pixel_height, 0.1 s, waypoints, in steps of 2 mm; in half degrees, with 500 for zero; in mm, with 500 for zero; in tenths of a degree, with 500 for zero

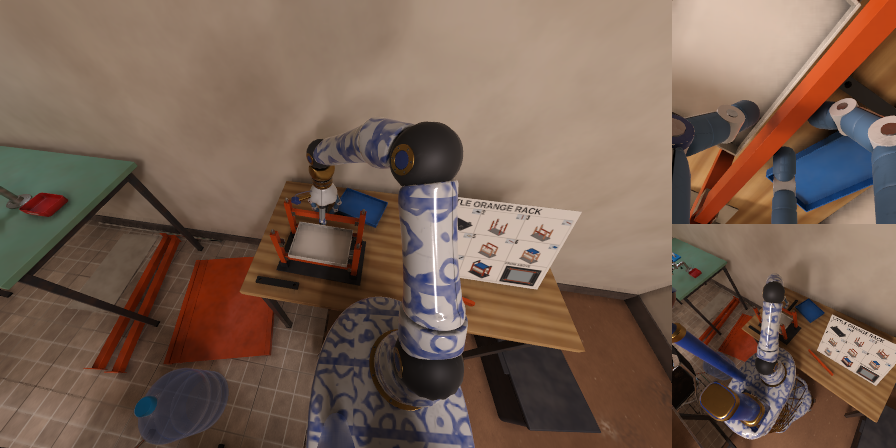R -40 619 487, 0 100 -2, 8 2 100, 37, tips 0 -28 146, 23 14 146, -21 12 146. Base. Camera 1555, 0 81 59, 100 0 0

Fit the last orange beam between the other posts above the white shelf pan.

R324214468500500500499t500502501i499500501m499500501 B499499500
